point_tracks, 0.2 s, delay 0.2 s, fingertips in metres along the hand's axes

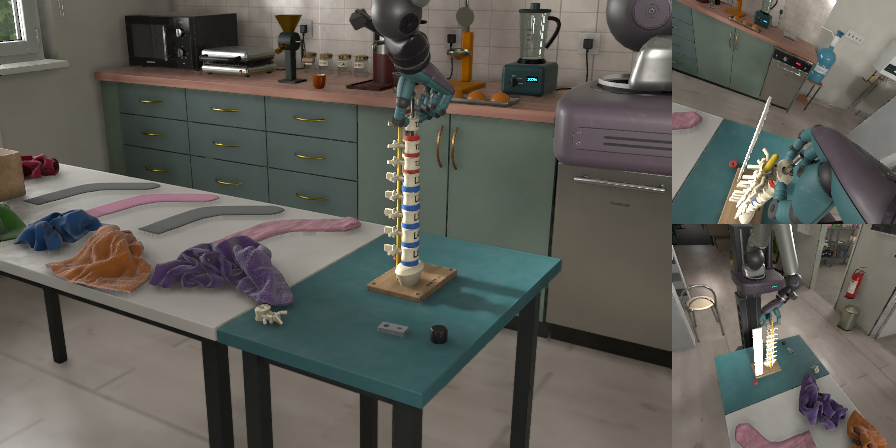R 133 -169 1317, -14 87 47, 72 -23 65, 15, tips 17 26 107, 17 66 108, 6 45 63, -11 43 56, -22 42 51. Base. Camera 561, -1 -95 -32
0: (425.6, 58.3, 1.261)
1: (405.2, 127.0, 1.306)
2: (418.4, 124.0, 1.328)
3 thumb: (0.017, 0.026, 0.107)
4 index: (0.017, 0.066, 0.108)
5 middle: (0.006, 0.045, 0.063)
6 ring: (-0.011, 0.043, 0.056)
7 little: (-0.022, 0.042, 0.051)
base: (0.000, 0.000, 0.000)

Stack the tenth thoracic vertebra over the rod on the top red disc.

0: (425.8, 63.8, 1.263)
1: (408.2, 131.6, 1.313)
2: (415.8, 129.8, 1.326)
3 thumb: (0.018, 0.034, 0.103)
4 index: (0.019, 0.058, 0.104)
5 middle: (0.006, 0.044, 0.064)
6 ring: (-0.010, 0.043, 0.056)
